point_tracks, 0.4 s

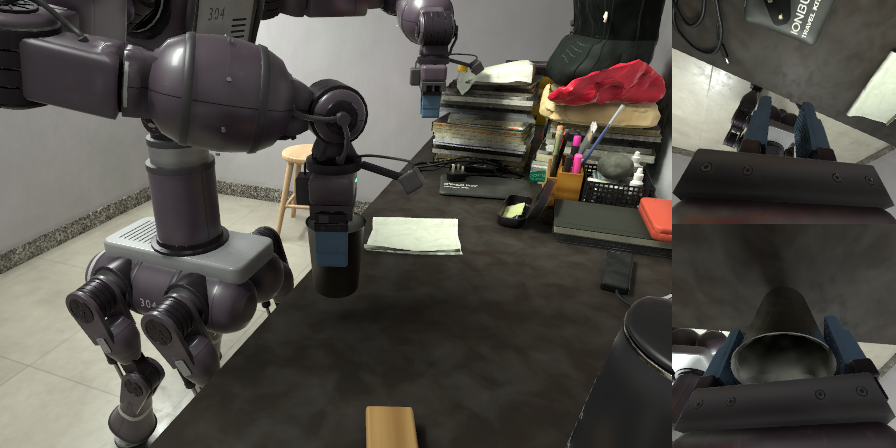R -1 23 679, 1 92 40, -9 40 -91, 79. L 213 -257 1150, 1 91 41, -8 41 -91, 28. Camera 1172, 0 -91 -41
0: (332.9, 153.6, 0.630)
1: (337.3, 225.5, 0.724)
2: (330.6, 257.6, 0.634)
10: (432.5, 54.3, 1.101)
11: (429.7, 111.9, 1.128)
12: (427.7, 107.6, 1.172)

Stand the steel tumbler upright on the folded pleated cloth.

0: (367.2, 135.3, 0.708)
1: (366.8, 202.4, 0.799)
2: (364.8, 227.0, 0.715)
10: (432.6, 54.5, 1.101)
11: (429.7, 112.1, 1.128)
12: (427.8, 107.8, 1.172)
